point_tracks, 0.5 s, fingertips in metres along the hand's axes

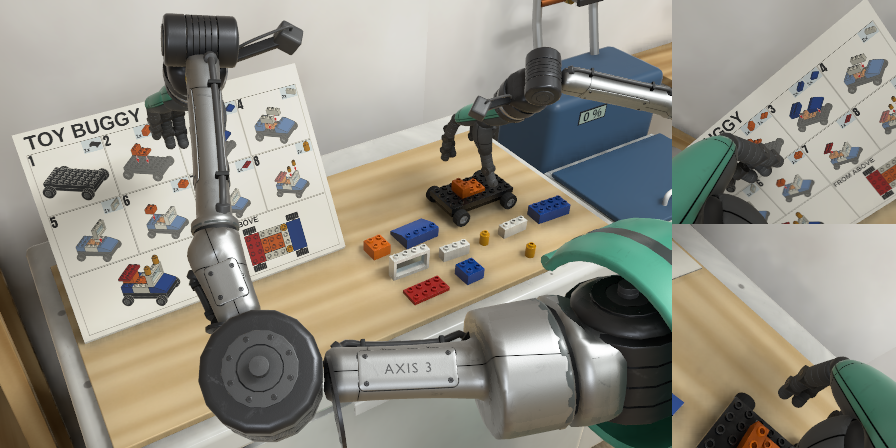R 220 -98 1191, 1 79 61, -58 -49 65, 87, tips 15 -6 124, 23 95 126, 6 96 126, -10 40 66, -21 39 60. L -160 -82 893, 3 79 61, 47 53 -71, 96, tips 15 12 123, 21 -106 124, 4 -106 125, -13 -107 122, -28 -104 102. Base. Camera 759, -3 -79 -61
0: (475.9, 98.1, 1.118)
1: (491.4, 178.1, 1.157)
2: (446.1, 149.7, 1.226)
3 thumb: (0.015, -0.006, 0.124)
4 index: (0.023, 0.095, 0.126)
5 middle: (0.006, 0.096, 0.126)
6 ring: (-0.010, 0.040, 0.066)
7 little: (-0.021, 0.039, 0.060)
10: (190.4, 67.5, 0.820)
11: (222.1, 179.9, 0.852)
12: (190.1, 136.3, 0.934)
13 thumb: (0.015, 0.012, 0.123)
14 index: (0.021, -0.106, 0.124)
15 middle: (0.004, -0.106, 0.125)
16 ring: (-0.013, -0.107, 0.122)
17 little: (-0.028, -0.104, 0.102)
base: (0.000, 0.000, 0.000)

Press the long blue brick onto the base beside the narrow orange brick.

0: (522.8, 101.0, 1.111)
1: (540.8, 170.3, 1.175)
2: (483.0, 162.6, 1.194)
3 thumb: (0.015, 0.001, 0.124)
4 index: (0.023, 0.092, 0.126)
5 middle: (0.006, 0.091, 0.126)
6 ring: (-0.011, 0.040, 0.066)
7 little: (-0.020, 0.039, 0.060)
10: (191.2, 67.1, 0.820)
11: (222.7, 179.5, 0.852)
12: (190.7, 136.0, 0.934)
